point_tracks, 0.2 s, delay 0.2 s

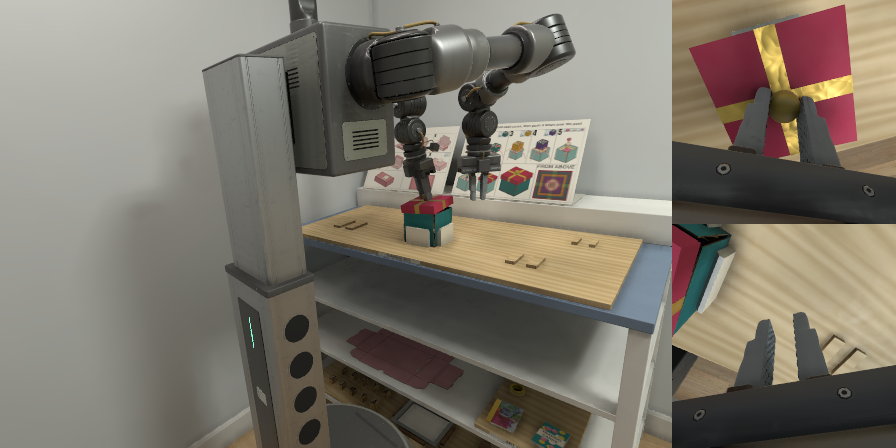R 425 -84 1107, 8 96 27, 100 -8 -1, 18. L 286 -91 1179, 30 91 30, 31 20 -93, 24. Base. Camera 416, -8 -96 -27
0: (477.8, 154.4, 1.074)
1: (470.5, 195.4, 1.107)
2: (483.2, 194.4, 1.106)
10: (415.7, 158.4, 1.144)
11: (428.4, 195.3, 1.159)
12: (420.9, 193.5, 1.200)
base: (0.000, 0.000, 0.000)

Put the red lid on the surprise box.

0: (477.8, 154.5, 1.075)
1: (470.5, 195.4, 1.107)
2: (483.1, 194.4, 1.107)
10: (418.2, 158.9, 1.144)
11: (428.7, 195.9, 1.166)
12: (423.4, 194.5, 1.195)
